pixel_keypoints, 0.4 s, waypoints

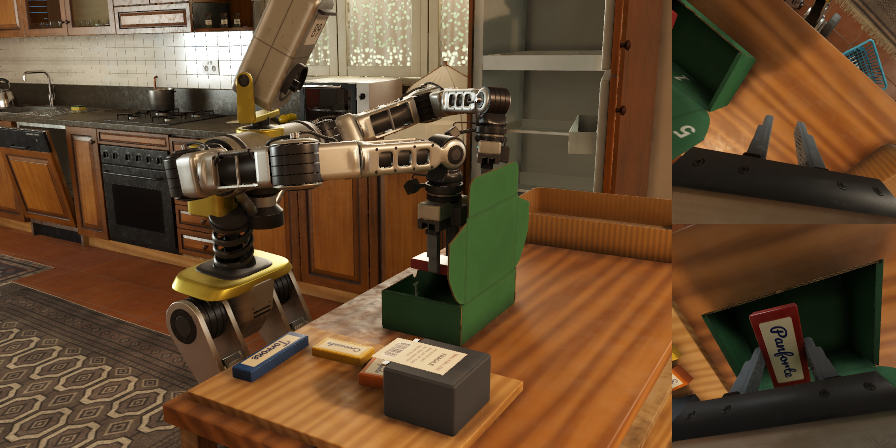R 202 71 1386, 2 97 25, 62 -21 76, 54. L 328 -62 1621, -7 99 12, 17 -10 98, 31. Base. Camera 1405, -3 -97 -26

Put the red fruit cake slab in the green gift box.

R635457542626552543641539540 L651376500646456502646458498 B500500500
